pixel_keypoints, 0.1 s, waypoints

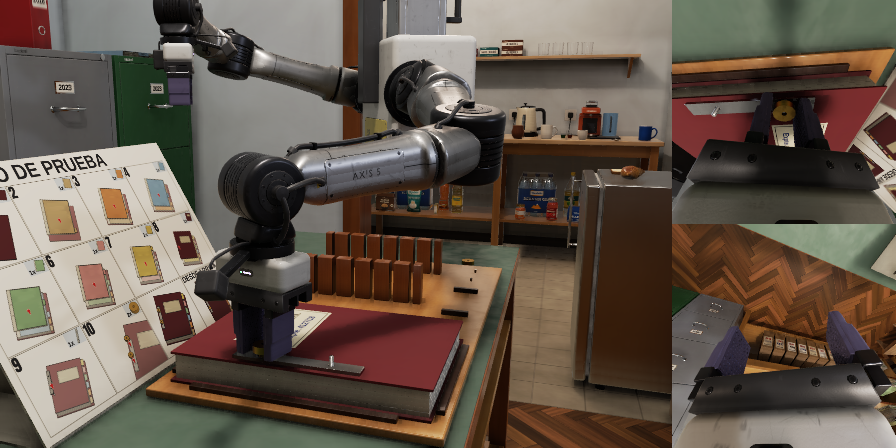R -307 -248 1275, 0 98 20, 17 20 -97, 94. L -80 131 716, 0 98 20, -84 -12 54, 28. Base. Camera 340, 0 -98 -20

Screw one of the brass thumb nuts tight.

R342219500 L426517499406670491450678507 B500500500
